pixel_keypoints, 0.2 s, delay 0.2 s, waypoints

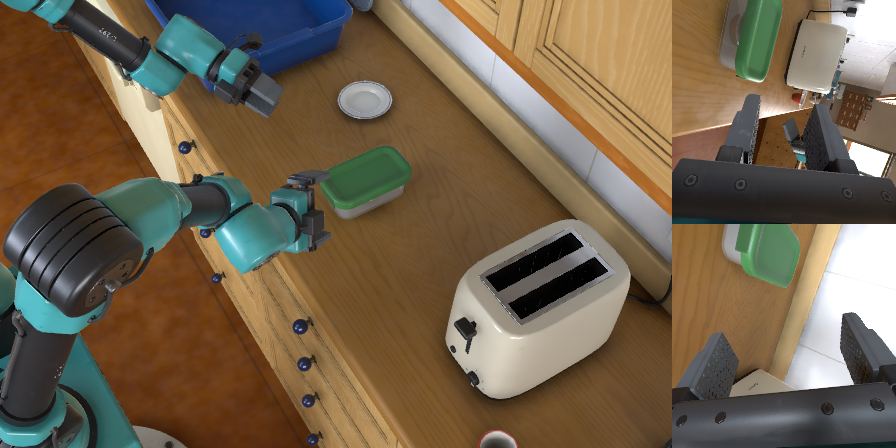R -31 -31 1373, 50 -29 82, -1 -94 -33, 94. L -119 -226 1508, 83 55 6, 28 -33 -90, 42. Camera 1237, -2 -61 -79

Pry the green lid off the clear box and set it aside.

R428500544460497545491438520 L411271526462318514455345511
